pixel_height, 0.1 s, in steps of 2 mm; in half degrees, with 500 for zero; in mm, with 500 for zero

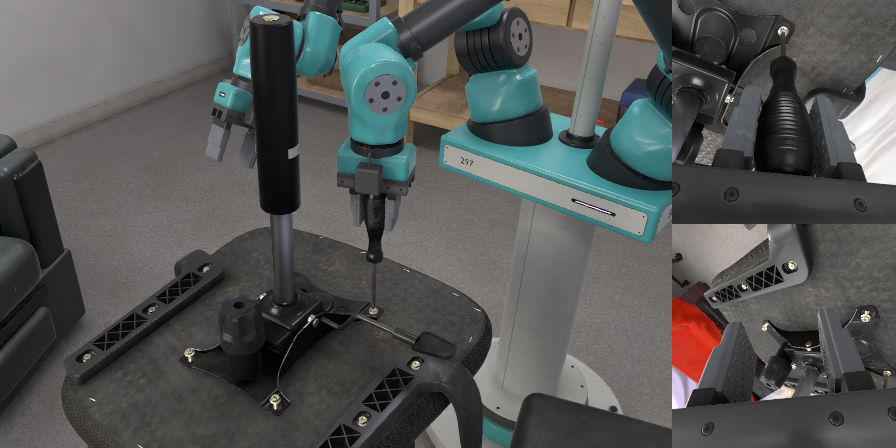R -166 477 973, -33 88 -35, 73 47 49, 49. L 55 486 803, 1 100 -1, 95 -2 -31, 34. Camera 1450, 0 53 85, 100 0 0

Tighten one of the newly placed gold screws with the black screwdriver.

R230154486 L375215481500555500467
